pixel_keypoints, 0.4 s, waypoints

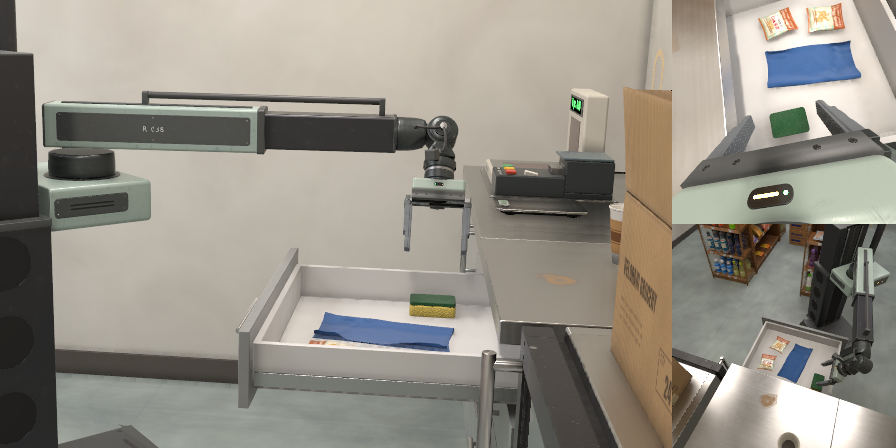R 206 46 1994, -9 93 -36, -99 -6 9, 106. Camera 593, 3 -98 -21

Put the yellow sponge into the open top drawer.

done
